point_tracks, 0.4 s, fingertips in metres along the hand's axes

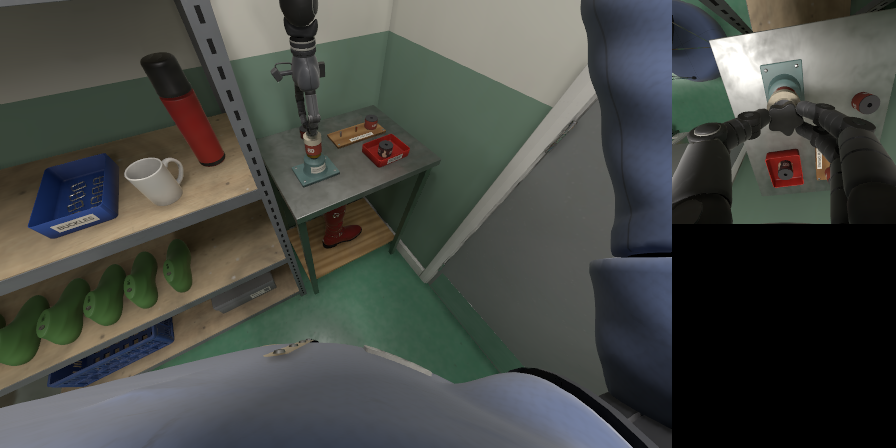R -77 -306 679, 0 58 82, -29 -78 55, 32, tips 0 -29 176, 15 25 177, -15 27 178. Base. Camera 1395, 0 -58 -82
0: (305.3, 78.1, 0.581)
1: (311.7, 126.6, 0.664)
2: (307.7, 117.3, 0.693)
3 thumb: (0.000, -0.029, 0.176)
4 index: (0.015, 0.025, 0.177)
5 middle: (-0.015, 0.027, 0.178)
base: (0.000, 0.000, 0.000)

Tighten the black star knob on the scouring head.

0: (305.7, 78.0, 0.581)
1: (312.3, 126.7, 0.663)
2: (307.8, 117.1, 0.694)
3 thumb: (0.000, -0.031, 0.176)
4 index: (0.015, 0.028, 0.178)
5 middle: (-0.015, 0.029, 0.178)
